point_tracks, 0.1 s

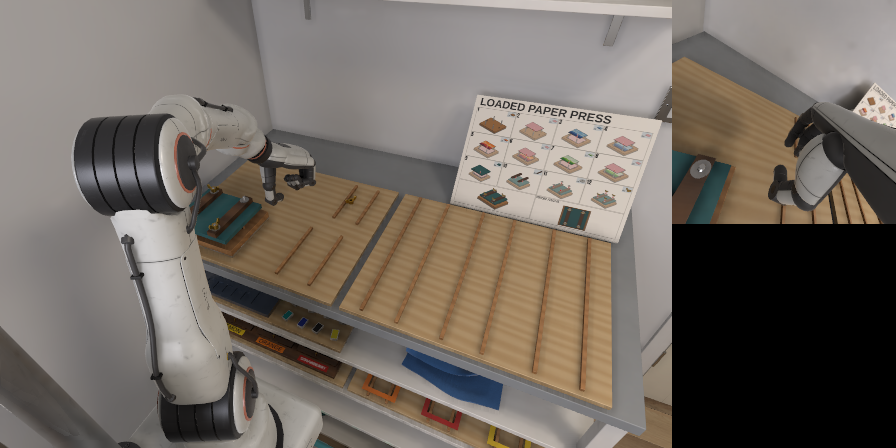R -121 -75 1071, 6 75 66, 65 -53 54, 23, tips 24 36 155, 24 97 156, 9 62 106, -14 57 94, -30 55 84. Base. Camera 742, -5 -75 -66
0: (282.0, 155.2, 0.993)
1: (282.9, 198.5, 1.060)
2: (294.5, 190.5, 1.083)
3: (0.024, 0.036, 0.155)
4: (0.024, 0.097, 0.156)
5: (0.009, 0.062, 0.106)
6: (-0.014, 0.057, 0.094)
7: (-0.030, 0.055, 0.084)
base: (0.000, 0.000, 0.000)

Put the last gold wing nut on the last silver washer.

0: (303.5, 157.7, 1.014)
1: (303.6, 199.9, 1.082)
2: (313.6, 191.4, 1.107)
3: (0.023, 0.034, 0.155)
4: (0.024, 0.095, 0.157)
6: (-0.014, 0.057, 0.093)
